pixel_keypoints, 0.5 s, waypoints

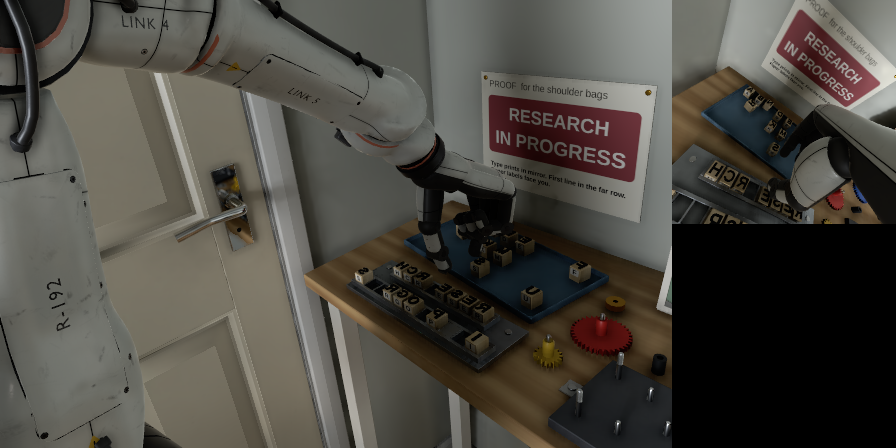R 189 44 788, 15 89 44, 83 -35 43, 24, tips 21 35 176, 22 98 178, 9 61 105, -14 57 94, -31 56 84. Camera 494, -15 -88 -45

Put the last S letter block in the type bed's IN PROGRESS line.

R639426547632536546649523542t500500501i500500500m500500500r500500500l500500500
